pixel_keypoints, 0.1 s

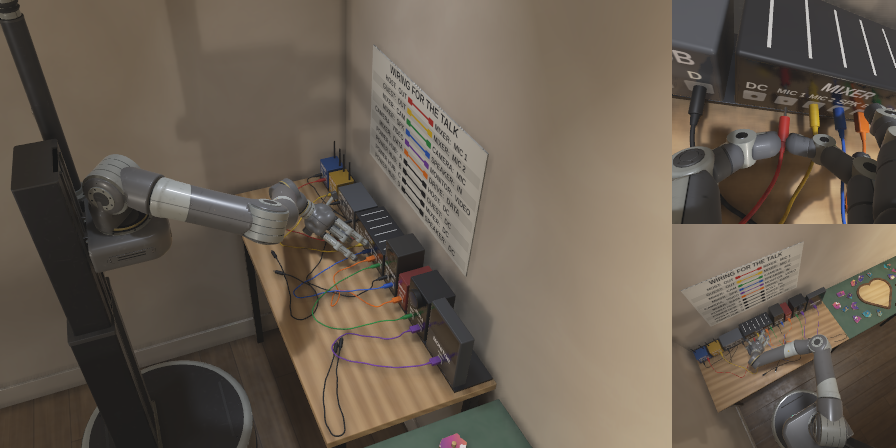R 41 48 2036, 73 50 47, 32 36 -88, 4, tips 0 -15 159, 30 93 177, 0 12 161, -30 93 177. Base. Camera 1382, -1 -77 -64

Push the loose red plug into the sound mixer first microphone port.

R487493500512518499513521503t500509494i500502499m500484490r500500500 B500500500
